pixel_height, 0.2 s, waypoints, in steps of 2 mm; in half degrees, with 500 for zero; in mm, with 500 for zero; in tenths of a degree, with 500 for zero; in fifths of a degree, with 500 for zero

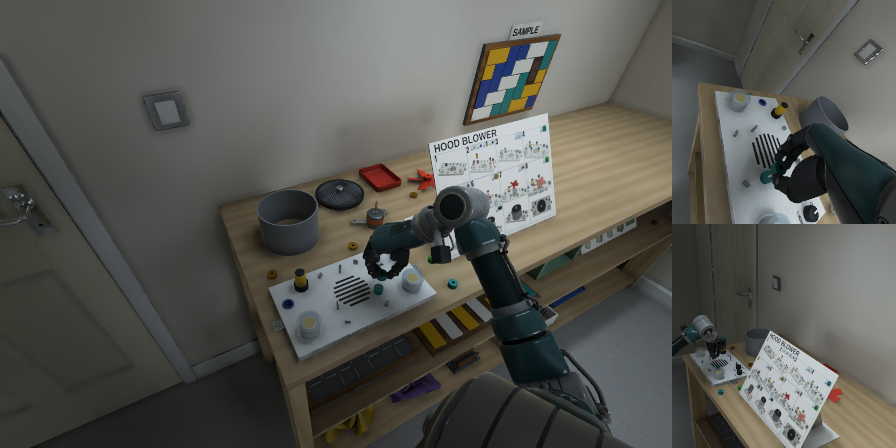R 99 519 457, -5 100 1, -94 -5 33, 12, tips 15 33 124, 24 62 125, 6 59 125, -10 43 56, -22 42 51. Base. Head -46 40. Camera 1493, 0 64 76, 100 0 0

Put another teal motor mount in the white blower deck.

R360279487500484501488t502513496i498490497m500495498r500500500l501499500 B500500500
